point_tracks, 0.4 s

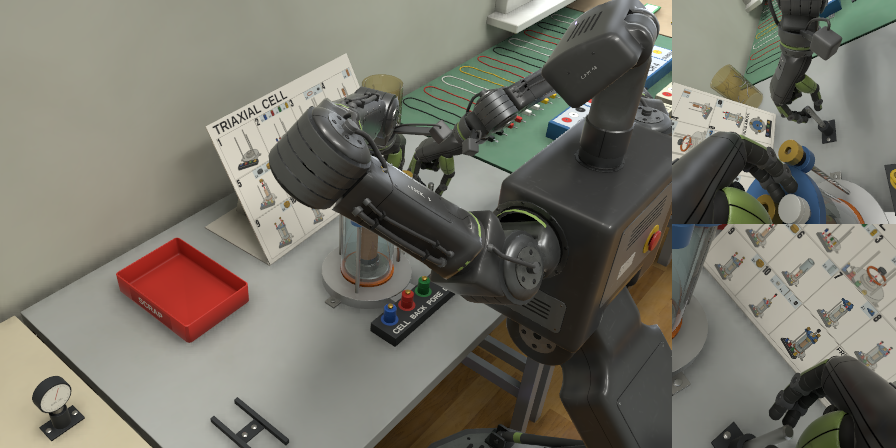R 194 -74 1496, -1 79 61, -92 -24 30, 21, tips 15 29 124, 24 65 126, 7 65 125, -10 40 66, -22 39 59. L 90 -65 1265, -3 80 60, -25 57 -78, 26, tips 15 -26 125, 23 -67 125, 7 -68 126, -10 -41 65, -22 -39 58. Base. Camera 965, 1 -79 -62
0: (434.6, 136.8, 1.422)
1: (438.9, 189.4, 1.489)
2: (419.9, 184.9, 1.502)
3: (0.015, 0.029, 0.124)
4: (0.024, 0.065, 0.126)
5: (0.007, 0.065, 0.125)
6: (-0.010, 0.040, 0.066)
7: (-0.022, 0.039, 0.059)
10: (392.0, 124.7, 1.193)
11: (384.2, 192.9, 1.247)
12: (389.5, 178.8, 1.283)
13: (0.015, -0.026, 0.125)
14: (0.023, -0.067, 0.125)
15: (0.007, -0.068, 0.126)
16: (-0.010, -0.041, 0.065)
17: (-0.022, -0.039, 0.058)
base: (0.000, 0.000, 0.000)

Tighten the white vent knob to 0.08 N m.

0: (435.4, 136.5, 1.422)
1: (439.4, 189.0, 1.490)
2: (420.7, 184.6, 1.502)
4: (0.024, 0.065, 0.125)
7: (-0.021, 0.039, 0.060)
10: (392.8, 124.1, 1.194)
11: (392.8, 192.3, 1.248)
12: (382.8, 178.4, 1.283)
13: (0.015, -0.027, 0.124)
16: (-0.010, -0.040, 0.066)
17: (-0.021, -0.039, 0.059)
